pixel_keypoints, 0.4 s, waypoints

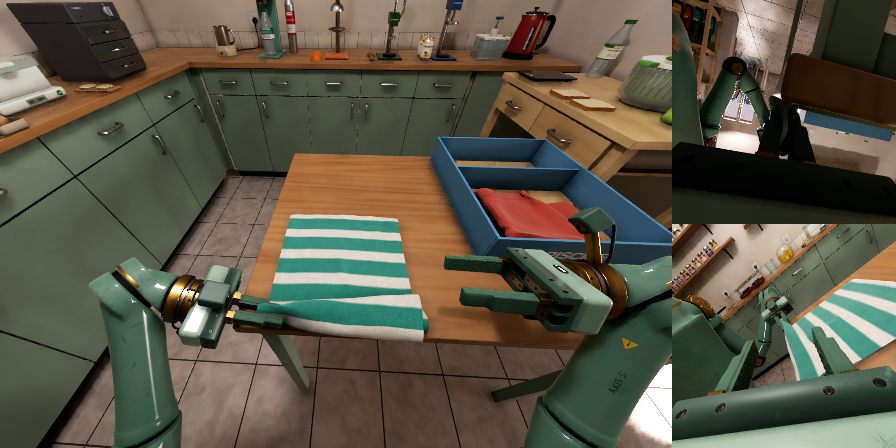R 168 72 300, -98 -4 18, 18 -36 91, 66. L -99 151 370, 94 27 22, 4 -71 71, 10. Base. Head 3 46. Camera 395, 0 -70 -72

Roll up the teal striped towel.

R713600518619634539603561534 L362614500442624496437646505 B500500500
